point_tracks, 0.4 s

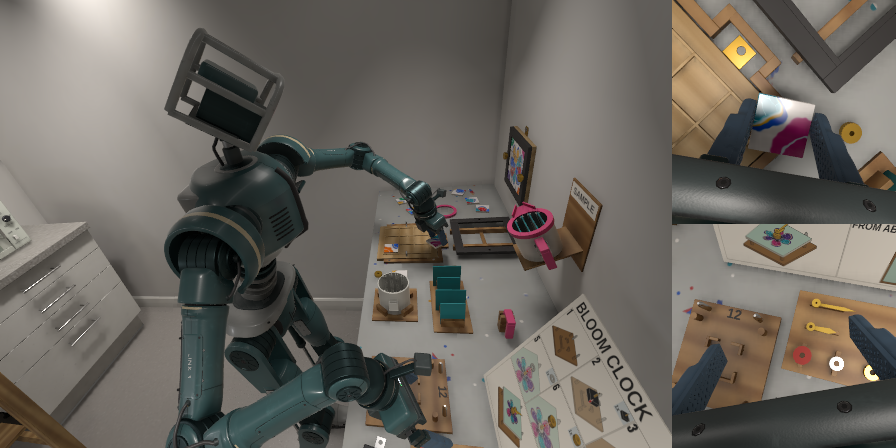R 155 319 571, 69 53 50, 25 47 -84, 110. L 345 46 1113, 46 67 59, 42 42 -81, 49. Base. Camera 751, -16 -84 -52
0: (381.9, 387.7, 0.511)
1: (408.2, 374.7, 0.626)
2: (444.3, 446.4, 0.516)
10: (426.4, 212.4, 1.043)
11: (444.0, 241.4, 1.085)
12: (430.3, 232.2, 1.141)
base: (0.000, 0.000, 0.000)

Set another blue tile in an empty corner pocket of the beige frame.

0: (382.0, 387.7, 0.511)
1: (408.2, 374.7, 0.625)
2: (444.3, 446.4, 0.516)
10: (422.3, 211.8, 1.056)
11: (435.5, 234.5, 1.130)
12: (416.2, 232.6, 1.159)
